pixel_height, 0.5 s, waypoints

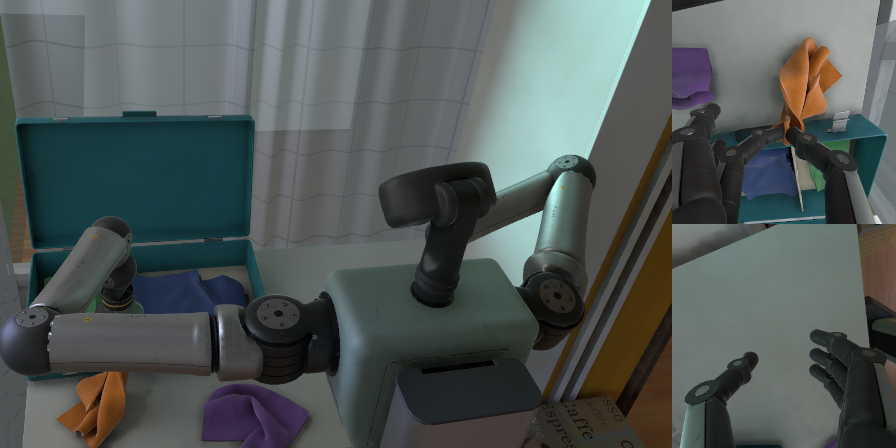R 388 1156 1190, 16 97 15, 10 14 -99, 59, tips 0 -39 145, 23 38 147, 0 38 146, -23 38 147. L -301 1133 1026, -1 100 7, -100 -1 -3, 1, tips 0 11 143, 23 -78 145, 0 -8 144, -23 -77 145. Base. Camera 1320, 8 59 80, 99 -13 0

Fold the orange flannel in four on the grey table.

R436329164500500500501t500500500i500500500m500501500r500501500 L129326225499519501499t500477487i500500500m500533478r500499500 B500500500
